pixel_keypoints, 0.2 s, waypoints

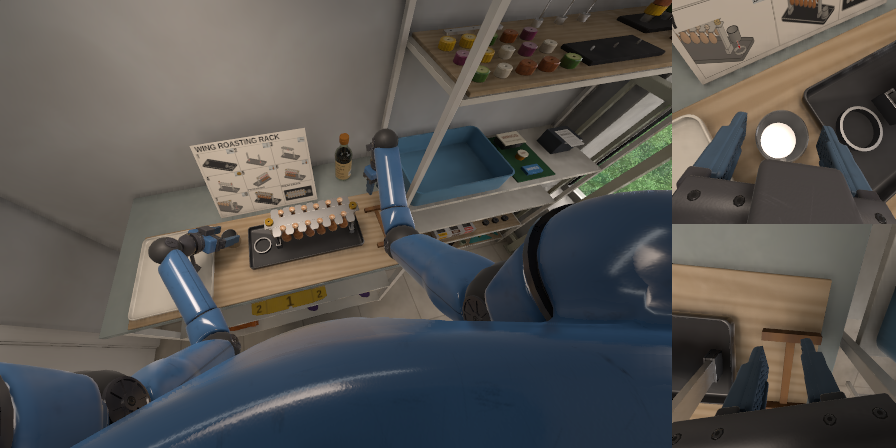R 151 -140 878, 0 50 86, 87 -43 25, 36. L -406 39 831, 29 -15 94, 90 38 -22, 76. Base. Head -14 60. Camera 824, 0 -50 -87

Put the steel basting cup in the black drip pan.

R542412500 L367527527404524524384509523
